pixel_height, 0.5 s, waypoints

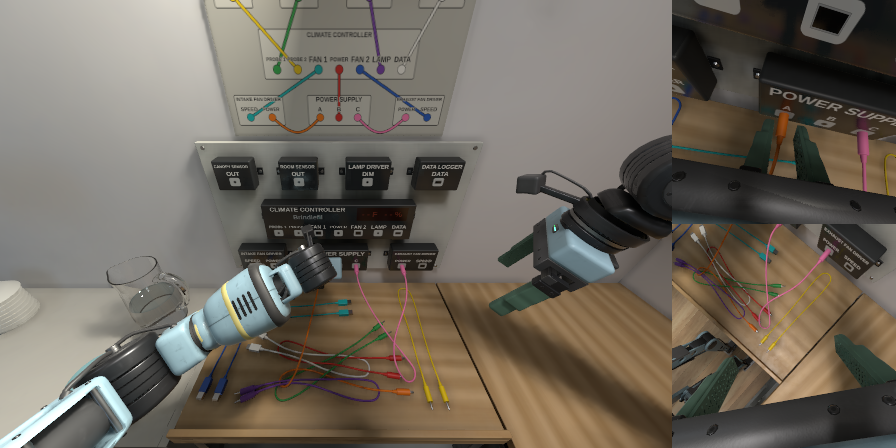R 271 274 249, -29 93 22, 59 0 81, 110. L -43 445 444, 0 71 70, 100 -1 2, 24. Base. Head 0 34. Camera 579, 0 55 83, 100 0 0

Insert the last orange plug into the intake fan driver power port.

R504279306 L322286168499513501503 B500500500 E500500
